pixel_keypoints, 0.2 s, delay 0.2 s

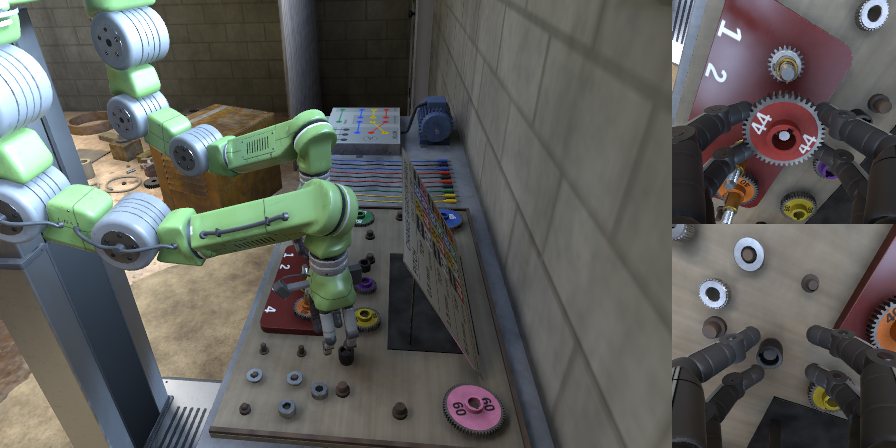R -6 192 804, 4 85 53, -31 -49 81, 37, tips 18 -26 147, 18 26 146, -18 26 146, -18 -26 146. L -35 47 1001, 4 85 53, 94 -21 27, 48, tips 19 32 146, 18 -32 146, -18 -32 146, -18 32 146. Base. Camera 656, -4 -85 -53

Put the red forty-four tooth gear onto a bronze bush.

R493582500501682497490644502t500500500i500500500m500500500r500500500 L480470511495537508472546512t499471489i501541483m501541483r501459483 B500500500
